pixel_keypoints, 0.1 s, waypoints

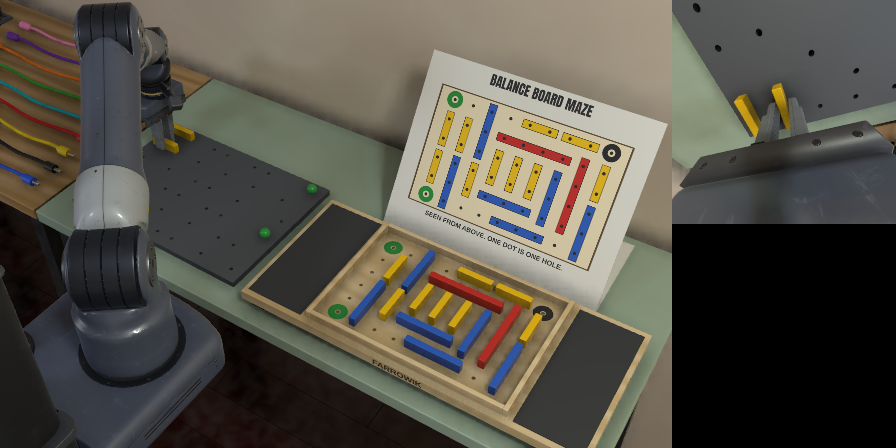R -357 -175 1810, 2 74 67, -57 56 -60, 16. Base. Camera 1130, -2 -73 -68

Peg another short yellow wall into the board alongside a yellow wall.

R320302500332370497326377503 B500500500
